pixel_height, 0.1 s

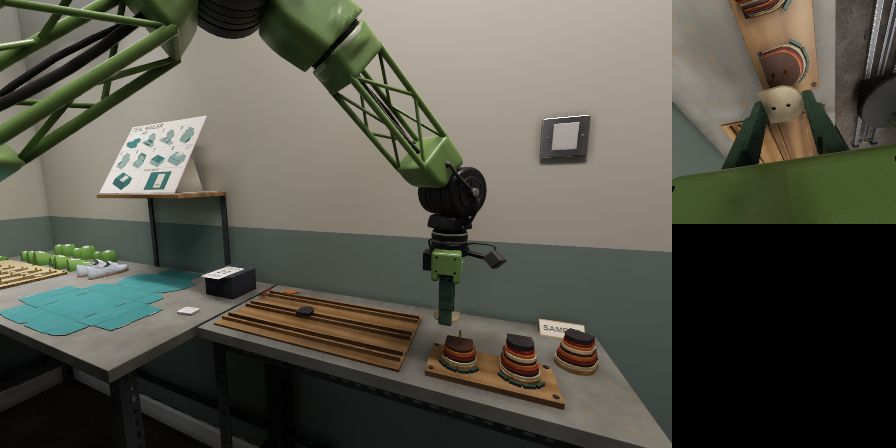R 208 263 552, 0 100 1, -43 0 -90, 46. Base. Camera 357, 0 14 99, 100 2 0

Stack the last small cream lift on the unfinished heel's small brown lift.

R459318095500500499492 B500500500
